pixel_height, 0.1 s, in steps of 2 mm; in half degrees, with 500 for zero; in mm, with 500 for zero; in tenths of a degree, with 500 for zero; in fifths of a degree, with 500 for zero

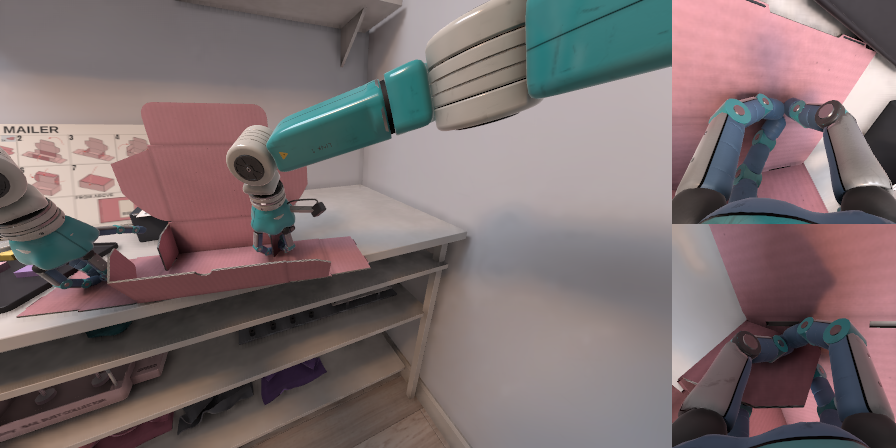R -120 233 432, -1 92 40, -71 27 -65, 4, tips 0 2 118, 8 0 116, 0 20 119, -15 0 117. L -420 238 332, -9 92 39, -97 -17 17, 3, tips 0 9 124, 9 0 121, 0 -8 122, -98 0 106. Base. Head -21 23. Camera 1054, 0 39 92, 100 0 0

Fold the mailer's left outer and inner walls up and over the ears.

R281250403498499499496t500515488i488500492m500484491r513500493 L099276405499499500501t500500499i503500504m500498503r500500501 B500500500
